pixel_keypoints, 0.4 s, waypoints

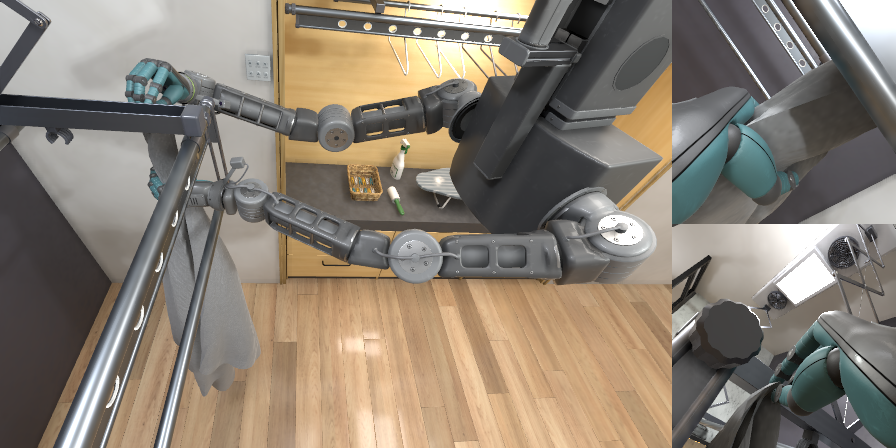R -344 -215 599, -18 82 -54, 7 -54 -84, 0, tips 14 38 124, 22 51 126, 5 41 120, -12 43 118. L -387 -119 722, -71 -56 42, 69 -48 53, 3, tips 14 -29 122, 20 -48 122, 4 -47 125, -12 -50 120. Base. Camera 2015, 11 -67 -73

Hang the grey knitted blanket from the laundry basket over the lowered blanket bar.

R340270511314333511310319512t508544474i496470484m501498499 L351459496326413494318418499t506459481i498521490m501513493r500503499
